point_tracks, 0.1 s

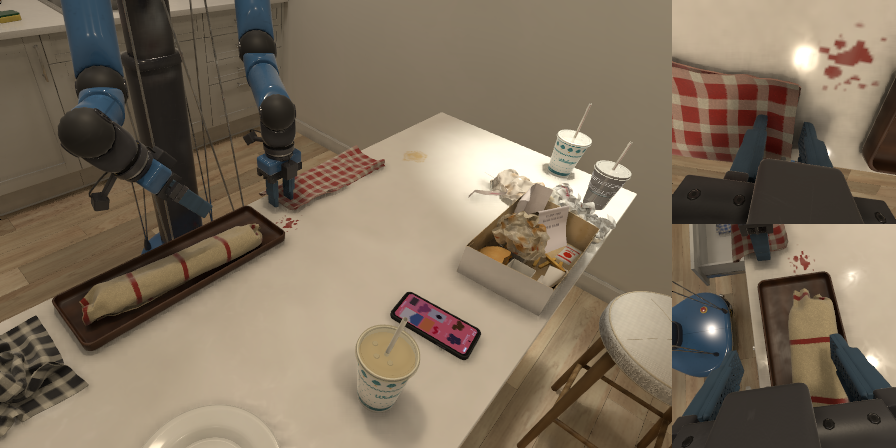R -286 -49 842, 41 40 82, 73 40 -56, 94. L -135 -66 1063, -5 76 65, -71 43 -56, 36. Base. Camera 1560, 9 -77 -63
0: (139.1, 166.2, 0.743)
1: (172.3, 187.1, 0.873)
2: (203.9, 208.8, 0.810)
10: (278.3, 153.6, 0.985)
11: (270.9, 200.5, 1.048)
12: (288.8, 191.6, 1.079)
base: (0.000, 0.000, 0.000)

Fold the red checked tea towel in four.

0: (139.1, 166.3, 0.743)
1: (172.2, 187.1, 0.873)
2: (203.9, 208.8, 0.810)
10: (278.8, 154.0, 0.987)
11: (272.4, 200.3, 1.051)
12: (288.3, 192.3, 1.078)
